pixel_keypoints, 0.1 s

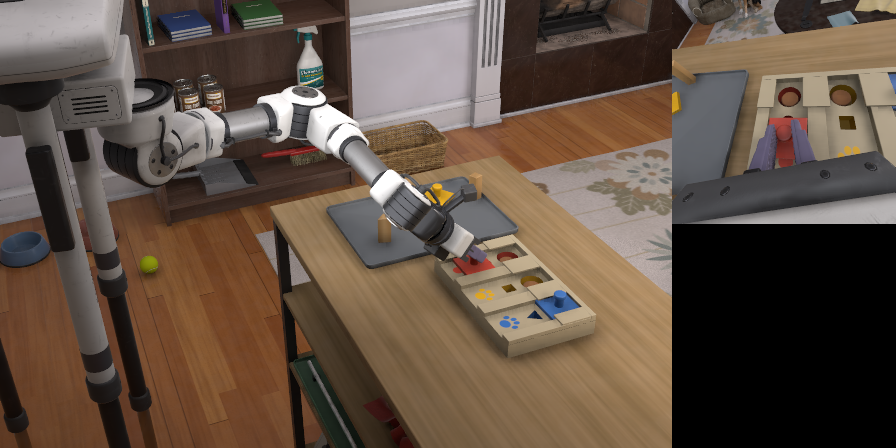R 259 53 1612, 62 36 69, 55 42 -72, 21. Base. Camera 966, -4 -85 -53

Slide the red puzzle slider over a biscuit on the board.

R611503504639532503652544505 B500500500
